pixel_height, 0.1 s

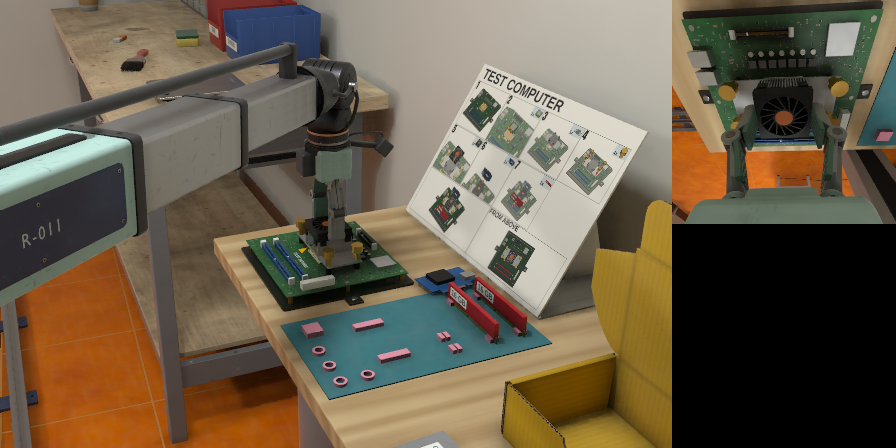R -15 553 1207, 0 100 1, 38 1 -93, 57. Base. Camera 628, 0 42 91, 100 1 0

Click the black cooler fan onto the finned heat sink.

R327229063500500500490 B500500500
